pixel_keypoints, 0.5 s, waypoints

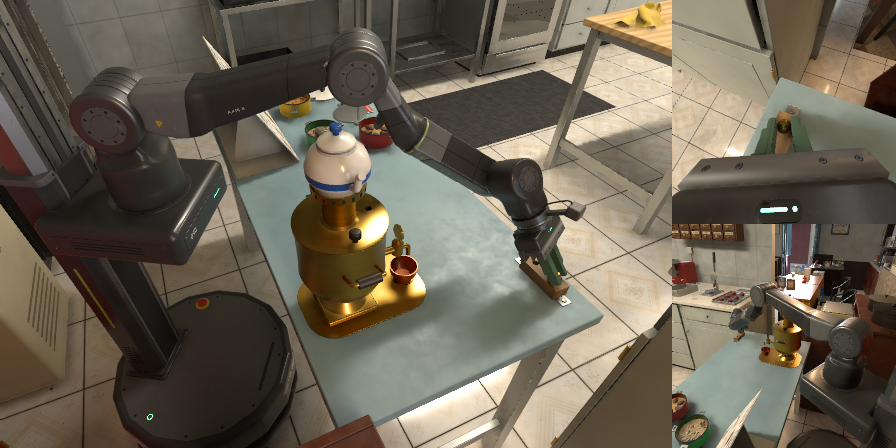R 447 102 860, 49 83 25, -64 54 -55, 20. Camera 722, -4 -73 -68

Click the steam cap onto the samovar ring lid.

R668441460687528435674535452
